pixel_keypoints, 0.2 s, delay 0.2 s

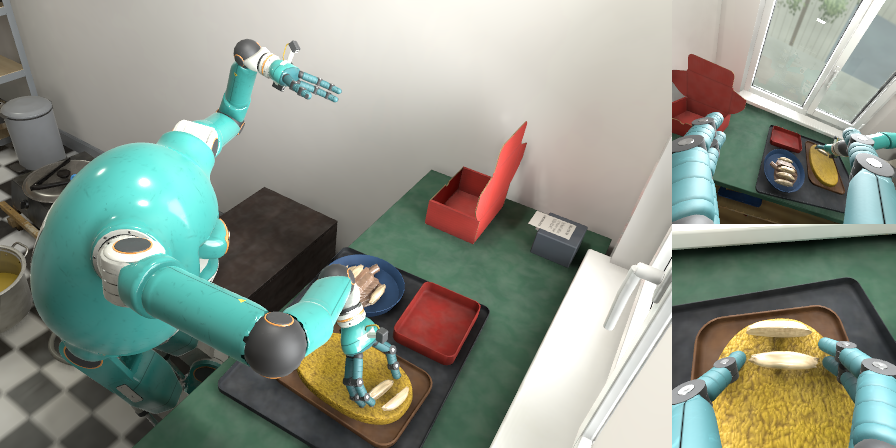R 90 329 1111, 38 92 12, -67 36 -65, 83, tips 0 -51 146, 12 45 147, -12 51 147. L -37 -317 1334, 81 51 -29, -44 22 -87, 126, tips 0 75 145, 12 -74 147, -12 -74 147. Base. Camera 986, 6 -79 -62

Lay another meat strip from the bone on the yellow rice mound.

R521661500560716504525764496t500493500i500508500m500503500 L446274500 B500500500
